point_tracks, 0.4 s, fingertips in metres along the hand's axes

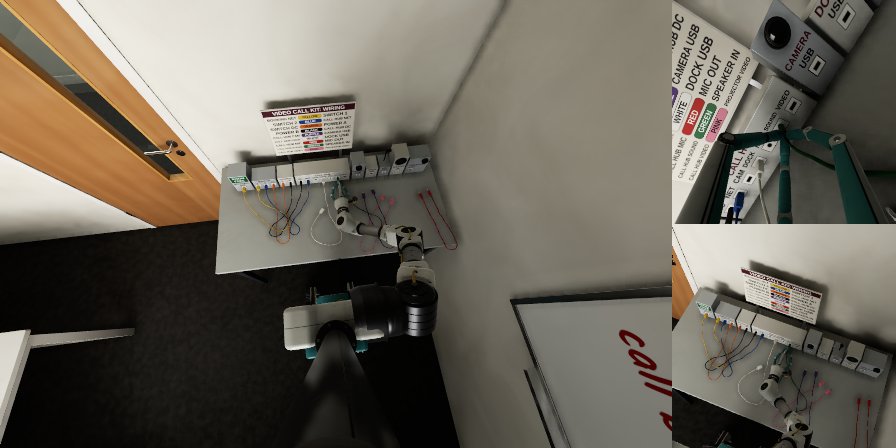R 12 -239 1338, -12 -81 58, 3 58 82, 2, tips 0 -6 198, 7 6 199, -5 5 198. Base. Camera 1203, 0 -36 -93
0: (339.8, 197.2, 1.269)
1: (337.1, 180.3, 1.329)
2: (337.2, 183.1, 1.347)
3 thumb: (0.000, -0.006, 0.198)
4 index: (0.007, 0.006, 0.199)
5 middle: (-0.005, 0.005, 0.198)
base: (0.000, 0.000, 0.000)

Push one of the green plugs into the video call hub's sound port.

0: (340.2, 197.6, 1.266)
1: (337.4, 178.7, 1.313)
2: (337.6, 185.2, 1.356)
3 thumb: (0.000, -0.023, 0.200)
4 index: (0.020, 0.012, 0.199)
5 middle: (-0.020, 0.012, 0.200)
